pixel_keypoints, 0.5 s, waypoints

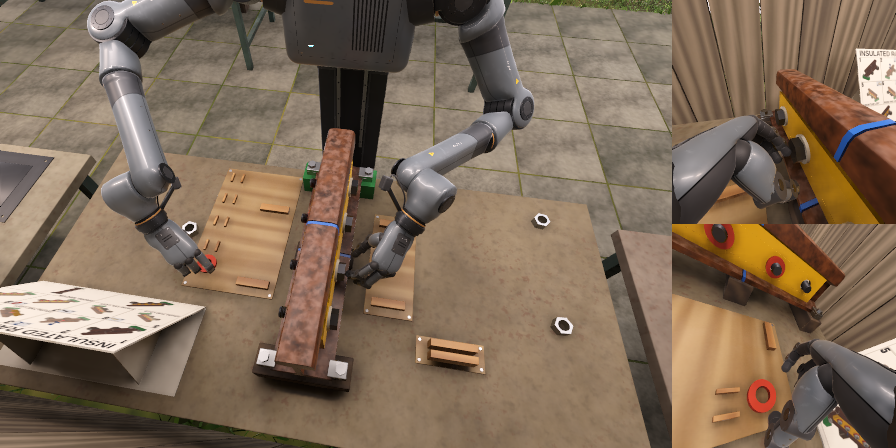R -335 91 821, 0 51 86, 70 62 -37, 37, tips 17 10 114, 27 83 116, 6 44 75, -13 40 67. L 43 86 742, -61 33 72, 15 -85 51, 34, tips 16 -21 123, 26 -72 125, 6 -72 125, -13 -40 66. Base. Camera 795, 0 -51 -86

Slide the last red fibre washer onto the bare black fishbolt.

R351525551364549543375568547t500501500i500500500m500500500r500500500 L559534500520543498517573502t500500500i500500500m500499500r500500500 B500500500
